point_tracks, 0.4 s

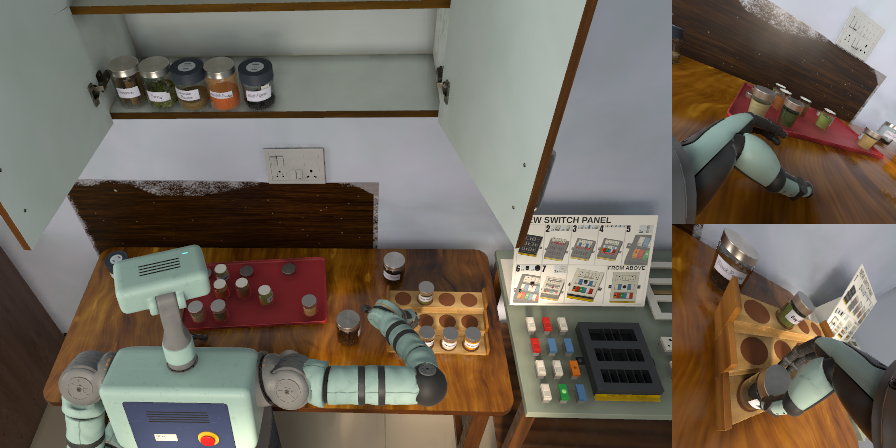R 204 315 1713, 3 69 73, 79 -47 41, 41, tips 13 10 104, 18 64 105, 4 64 106. L -399 380 1751, 93 6 37, 22 70 -68, 66, tips 13 0 105, 18 -79 106, 3 -78 105. Base. Camera 2267, -4 -69 -73
0: (405.7, 304.9, 1.626)
1: (395.9, 334.0, 1.700)
2: (410.9, 323.0, 1.725)
3: (0.013, 0.010, 0.104)
4: (0.018, 0.064, 0.105)
5: (0.004, 0.064, 0.106)
10: (163.2, 348.4, 1.707)
11: (205.0, 359.7, 1.722)
12: (203.1, 335.9, 1.780)
13: (0.013, 0.000, 0.105)
14: (0.018, -0.079, 0.106)
15: (0.003, -0.078, 0.105)
base: (0.000, 0.000, 0.000)

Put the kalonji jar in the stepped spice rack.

0: (405.4, 306.7, 1.632)
1: (394.8, 336.1, 1.705)
2: (411.1, 324.1, 1.732)
3: (0.013, 0.007, 0.104)
4: (0.018, 0.067, 0.105)
5: (0.003, 0.067, 0.106)
10: (163.2, 348.5, 1.707)
11: (205.0, 359.8, 1.721)
12: (203.1, 335.8, 1.780)
